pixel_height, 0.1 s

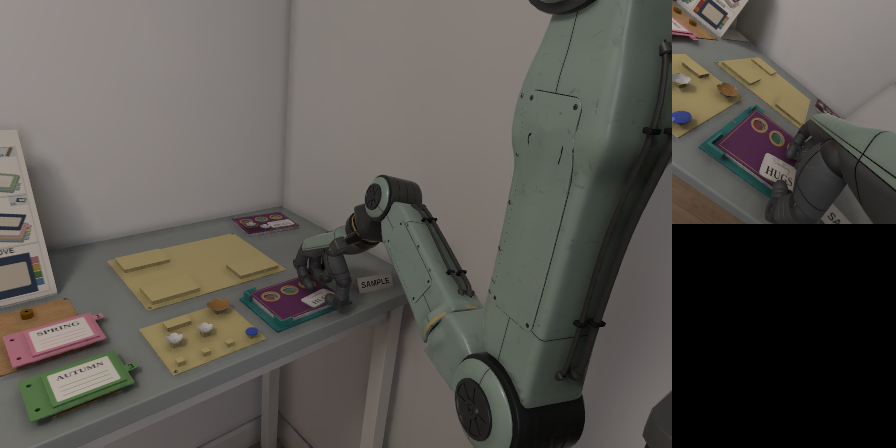R 6 453 769, -2 100 2, -66 -3 75, 23, tips 22 27 129, 22 85 130, 8 52 90, -13 49 80. Base. Camera 461, 3 37 93, 100 -8 0

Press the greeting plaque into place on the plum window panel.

R319297008500494500501t500500500i500500500m500500500r500500500 B500500500
